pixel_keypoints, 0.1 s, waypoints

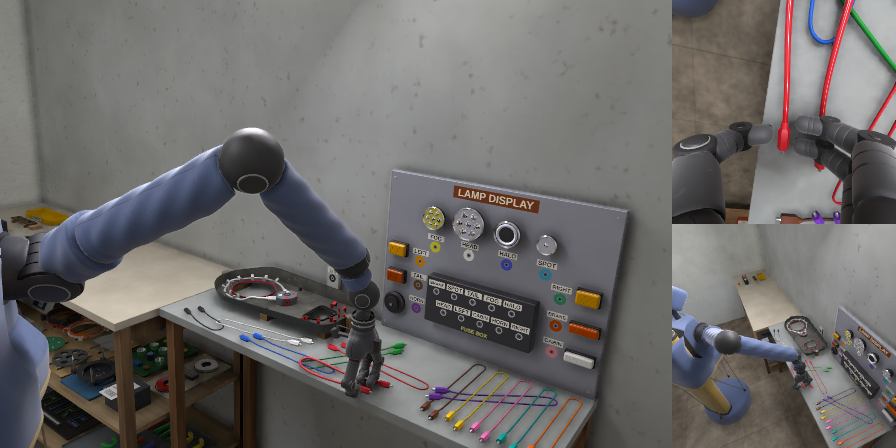R 63 419 1535, -2 95 33, 50 -27 82, 23, tips 0 -23 158, 15 22 160, -15 22 160. Base. Camera 832, 4 -96 -28

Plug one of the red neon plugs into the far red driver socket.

R526683501521751503527740498t500504500i500495500m500496500 B500500500
